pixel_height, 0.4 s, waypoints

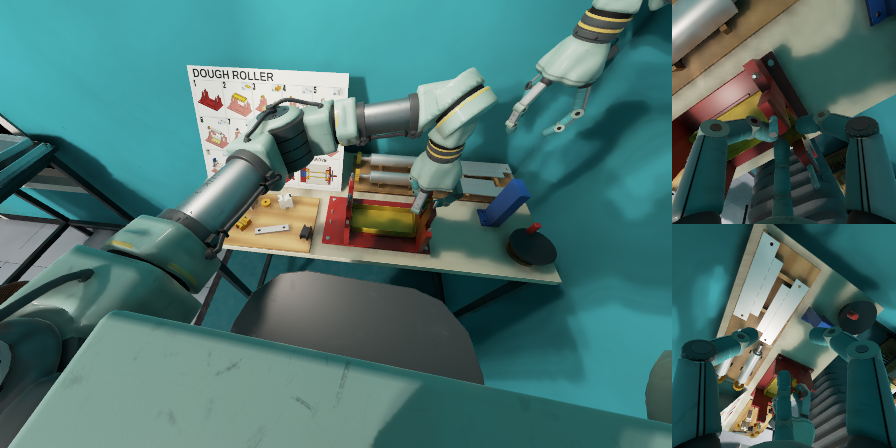R 416 279 459, 0 100 0, -12 0 -99, 66, tips 0 -41 146, 35 21 147, -35 20 147. L 209 414 337, 10 99 0, 98 -10 -14, 17, tips 0 22 133, 10 -9 129, -10 -9 130. Base. Camera 510, 0 83 56, 100 0 0

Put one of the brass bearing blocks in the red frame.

R526122230t500500500i500500500m500500500 L422208083500500500486t500494497i500503499m501503499 B500500500
